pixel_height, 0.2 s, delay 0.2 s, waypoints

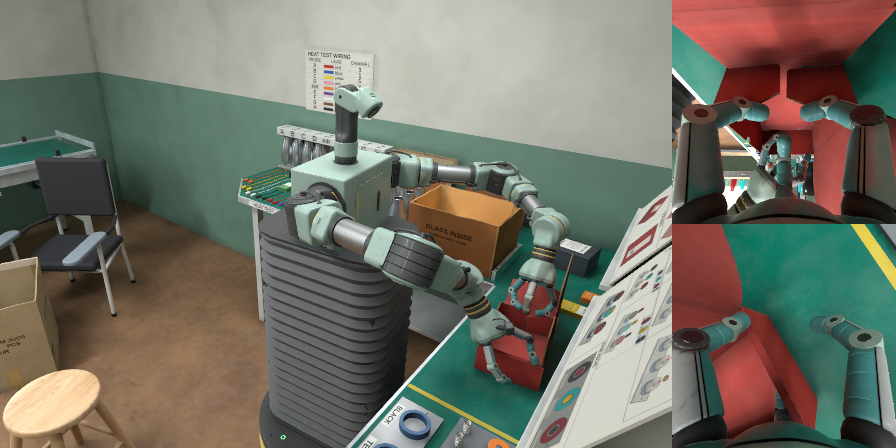R 423 748 841, 51 77 -38, -82 56 5, 82, tips 0 -50 146, 36 21 146, -49 25 146. L 528 733 1041, -24 90 -36, 97 22 -11, 38, tips 0 28 132, 23 -13 133, -23 -13 132. Base. Camera 801, 1 41 91, 100 -1 0

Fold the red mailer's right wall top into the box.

R510373035501499505488t500504501i504502500m504501500 L525315059501499500509t500504503i509498504m499499500 B500500501
